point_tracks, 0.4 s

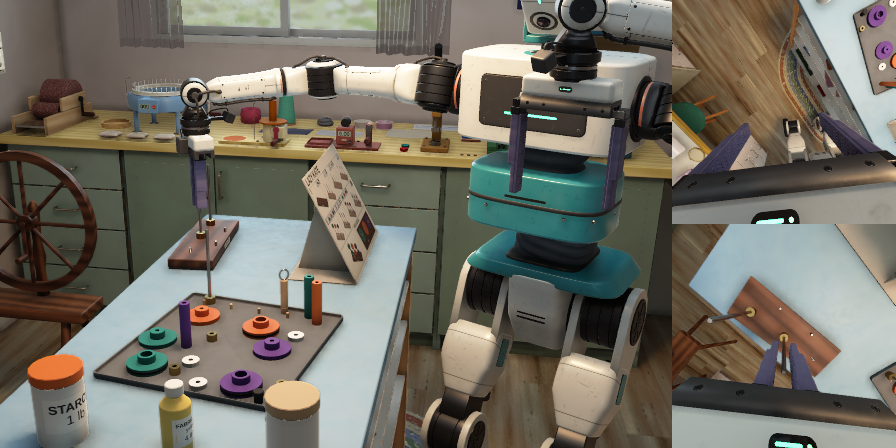R -324 -53 1858, -1 95 32, 43 29 -85, 20. L 327 -47 1138, -1 95 32, -81 -19 55, 128. Base. Camera 1419, 1 -95 -32
0: (196.0, 151.4, 1.819)
1: (196.2, 198.5, 1.875)
2: (200.9, 203.0, 1.841)
10: (568.2, 108.7, 1.100)
11: (512.0, 182.3, 1.179)
12: (610.7, 199.8, 1.097)
base: (0.000, 0.000, 0.000)

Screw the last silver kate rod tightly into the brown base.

0: (194.3, 119.3, 1.789)
1: (194.4, 168.2, 1.845)
2: (199.9, 172.1, 1.811)
10: (568.5, 108.7, 1.100)
11: (512.2, 182.2, 1.179)
12: (610.9, 199.8, 1.097)
